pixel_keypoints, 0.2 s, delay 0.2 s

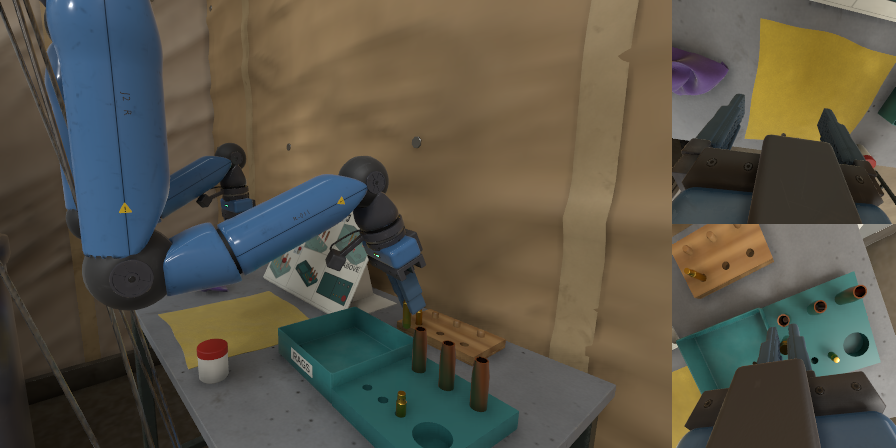R 127 129 624, 39 86 33, 40 17 -90, 13. L -246 54 974, 6 97 23, 61 14 -78, 94. Base. Camera 399, 0 -98 -18

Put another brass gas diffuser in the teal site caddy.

R525549394552645385558654400 L400462500 B500500500
